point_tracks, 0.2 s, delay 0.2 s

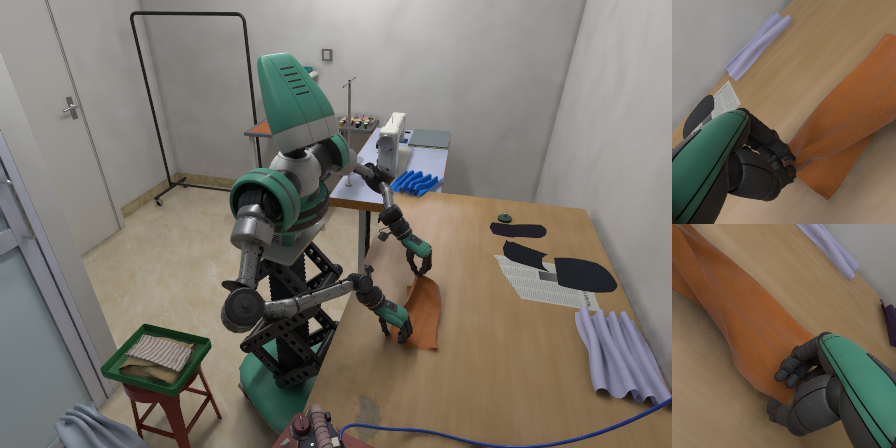R 175 329 1244, 2 86 51, 99 5 -13, 22, tips 15 28 124, 21 65 125, 4 65 125, -13 64 122, -28 67 110. L 281 167 1408, 9 88 46, -85 -18 50, 0, tips 15 -41 123, 20 -55 126, 4 -49 124, -12 -47 122, -28 -49 109. Base. Camera 1731, -1 -86 -51
0: (395.1, 301.7, 1.183)
1: (386.0, 331.5, 1.247)
2: (400.1, 332.8, 1.242)
3: (0.015, 0.028, 0.124)
4: (0.021, 0.065, 0.125)
5: (0.004, 0.065, 0.125)
6: (-0.013, 0.064, 0.122)
7: (-0.028, 0.067, 0.110)
10: (417.6, 241.6, 1.353)
11: (414.6, 271.2, 1.413)
12: (420.2, 272.6, 1.403)
13: (0.015, -0.041, 0.123)
14: (0.020, -0.055, 0.126)
15: (0.004, -0.049, 0.124)
16: (-0.012, -0.047, 0.122)
17: (-0.028, -0.049, 0.109)
base: (0.000, 0.000, 0.000)

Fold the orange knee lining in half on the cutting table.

0: (396.9, 301.9, 1.183)
1: (389.3, 331.9, 1.246)
2: (400.3, 332.9, 1.242)
3: (0.015, 0.032, 0.124)
4: (0.021, 0.059, 0.125)
5: (0.004, 0.059, 0.125)
6: (-0.013, 0.056, 0.122)
7: (-0.027, 0.056, 0.109)
10: (417.7, 241.6, 1.353)
11: (414.6, 271.2, 1.413)
12: (420.2, 272.6, 1.403)
13: (0.018, -0.059, 0.116)
14: (0.020, -0.041, 0.121)
15: (0.004, -0.046, 0.122)
